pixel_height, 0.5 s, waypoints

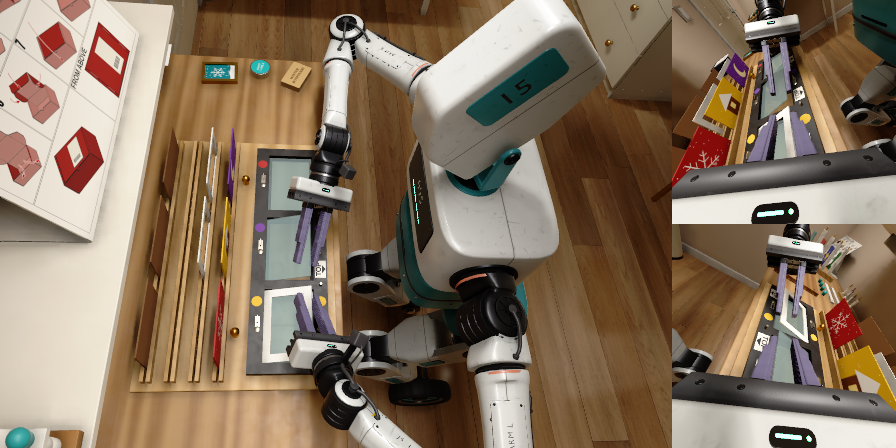R 35 965 446, -17 49 -85, -93 -37 -3, 26. L 41 963 349, -23 49 84, 93 38 3, 26. Base. Camera 1018, 9 87 48, 99 -10 0

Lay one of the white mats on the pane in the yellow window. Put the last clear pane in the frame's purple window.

R310255066509503485500 L307294078501500485500
